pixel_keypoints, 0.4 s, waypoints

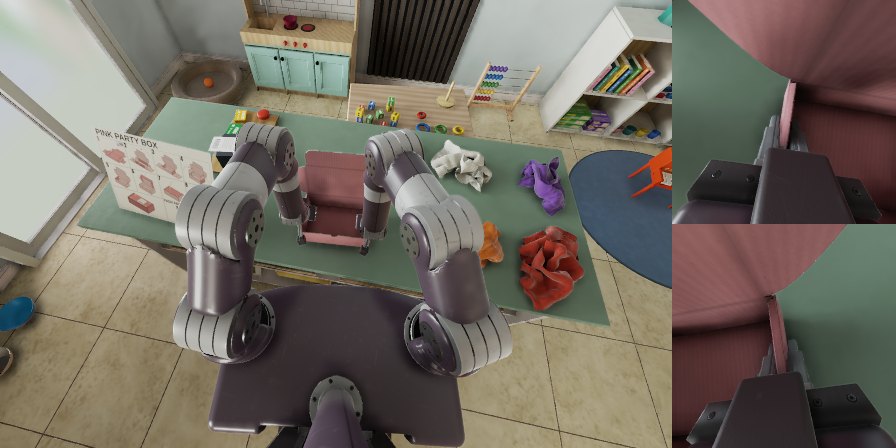R 119 -14 935, 7 -10 99, 99 9 -6, 13. L -108 -45 942, 4 -6 100, 99 12 -3, 15. Base. Head 3 62. Camera 844, 0 -47 -88

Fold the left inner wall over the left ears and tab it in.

R533499506527492504534492505 L465482504473481504466480503 B500500500
